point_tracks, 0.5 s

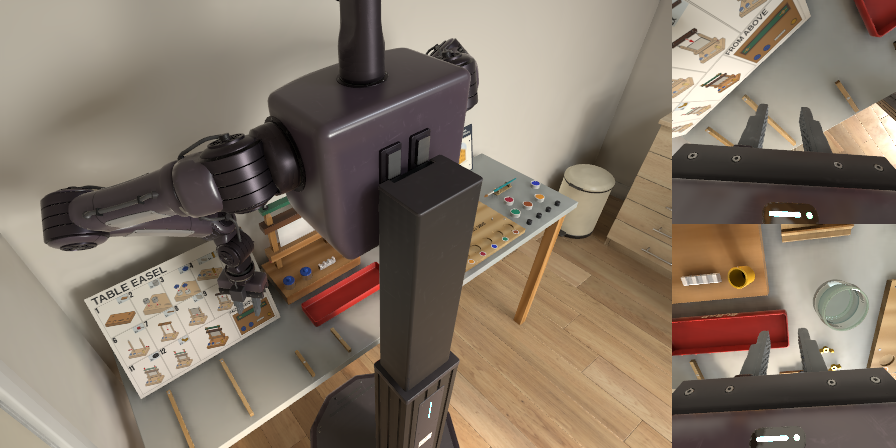R 107 7 1292, 7 75 66, 82 -43 39, 32. L -225 220 1087, 2 79 61, 98 9 -15, 36. Base. Camera 1797, -7 -75 -66
0: (369.2, 194.3, 1.213)
1: (363.3, 229.0, 1.282)
2: (376.5, 221.7, 1.303)
10: (240.5, 275.0, 1.014)
11: (258.2, 309.7, 1.083)
12: (237.6, 307.0, 1.092)
base: (0.000, 0.000, 0.000)

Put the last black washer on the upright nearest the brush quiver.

0: (372.7, 193.2, 1.220)
1: (366.2, 227.9, 1.288)
2: (379.4, 220.9, 1.309)
10: (245.2, 271.6, 1.018)
11: (261.9, 306.8, 1.086)
12: (241.3, 304.0, 1.094)
base: (0.001, -0.056, -0.004)
